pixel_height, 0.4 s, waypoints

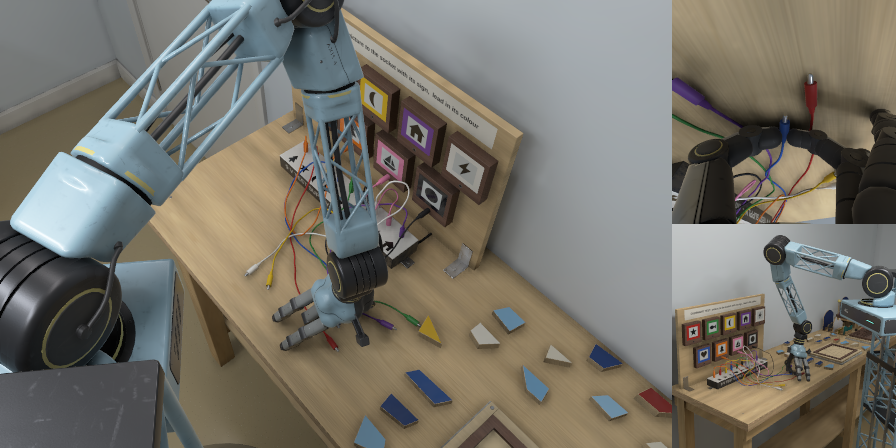R -3 1149 625, -14 97 21, -94 -6 -34, 5, tips 0 -15 158, 30 114 165, 0 13 160, -30 112 167. Base. Camera 1156, 0 80 60, 100 0 0

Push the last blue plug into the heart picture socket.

R333315006501500498504t500498500i500501499m500501500r500500500 B500500500
